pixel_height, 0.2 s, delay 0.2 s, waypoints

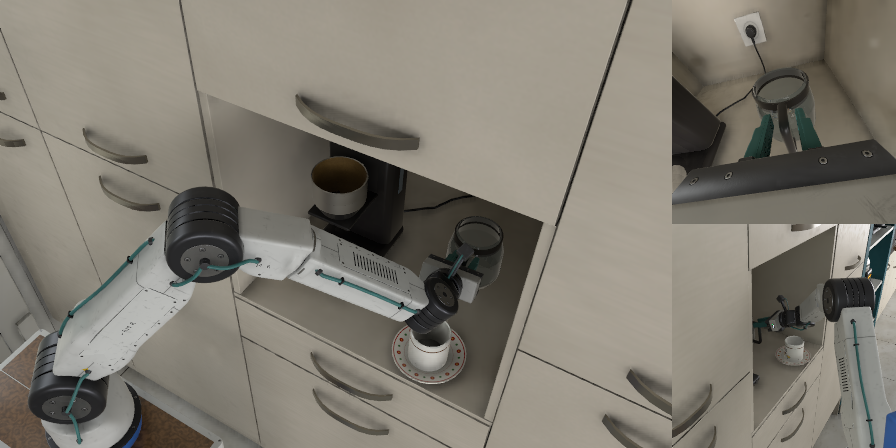R 259 1045 919, 45 37 81, 88 0 -48, 32. Camera 1172, 0 71 70, 100 1 0

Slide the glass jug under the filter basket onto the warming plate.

R467256121501500500468
